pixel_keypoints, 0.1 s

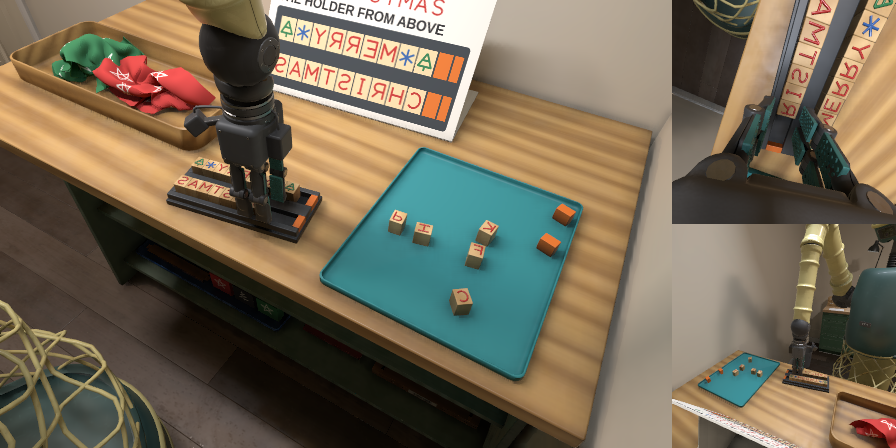R -108 -38 686, -1 69 73, 36 -68 64, 35. Base. Camera 523, 1 -69 -73

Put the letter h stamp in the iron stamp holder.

R421336470419462474440427473 B500500500
